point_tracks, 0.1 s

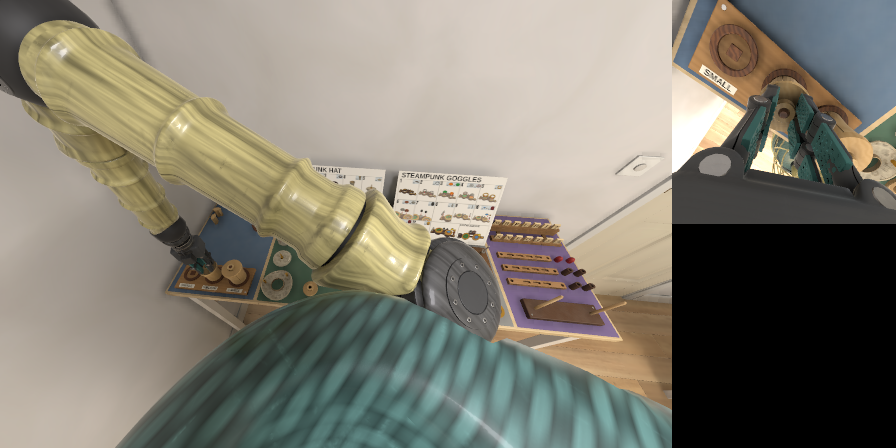R -483 151 827, -1 61 79, 96 -23 18, 22. Base. Camera 849, 0 -61 -79
0: (187.3, 246.9, 0.732)
1: (198.0, 265.5, 0.823)
2: (210.2, 262.5, 0.831)
base: (0.000, 0.000, 0.000)

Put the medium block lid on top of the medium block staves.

0: (187.7, 247.2, 0.734)
1: (196.2, 266.2, 0.824)
2: (212.5, 262.3, 0.834)
